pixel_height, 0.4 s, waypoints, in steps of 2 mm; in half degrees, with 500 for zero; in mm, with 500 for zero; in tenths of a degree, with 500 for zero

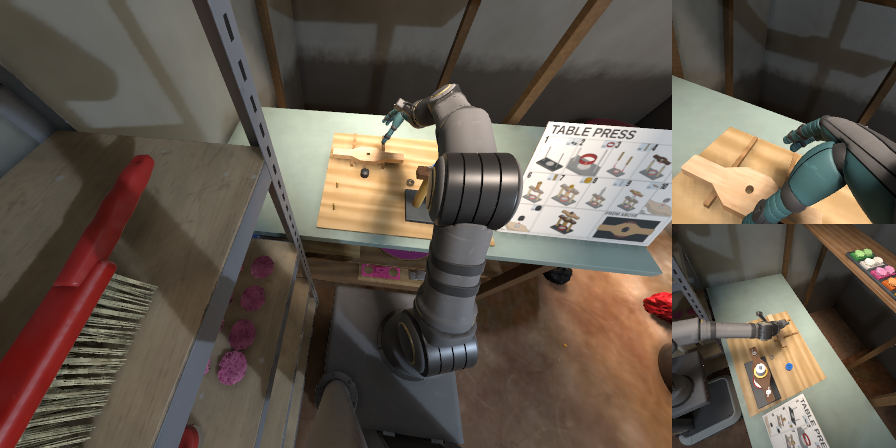R 149 438 591, -52 85 9, 17 0 99, 81, tips 13 -9 104, 18 87 105, 3 88 105. Base. Camera 1393, 0 86 51, 100 0 0

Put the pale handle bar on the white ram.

R368153419501494501500t500499500i500499500m500500500 B500500500
